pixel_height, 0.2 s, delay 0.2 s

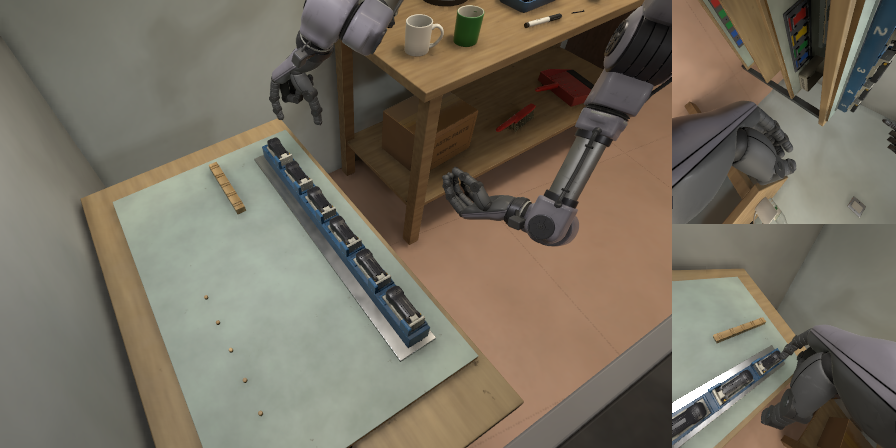R -100 527 696, 11 98 -17, -82 19 54, 50, tips 15 2 125, 25 91 126, 5 44 75, -11 40 66, -27 38 59. L 217 666 645, -53 -40 75, 50 -86 -11, 10, tips 15 -34 124, 22 -59 125, 5 -59 125, -12 -60 122, -31 -61 110. Base. Camera 707, -4 78 62, 100 5 0

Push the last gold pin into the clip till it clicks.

done
